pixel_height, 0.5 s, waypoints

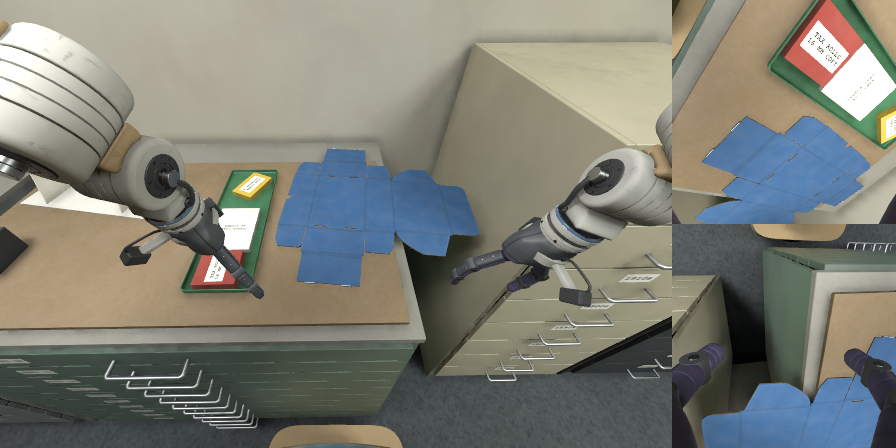R 261 402 248, -21 97 12, -98 -21 0, 95, tips 0 -55 146, 0 57 147. L -187 359 285, 0 94 35, -66 -26 70, 126, tips 0 96 131, 0 -97 132. Base. Head 0 46. Camera 549, 0 72 69, 100 0 0

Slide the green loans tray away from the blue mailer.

R485281147500500500470t500515500i500475499 L205262103514414462500t500499502i500503502 B500500500 E499500
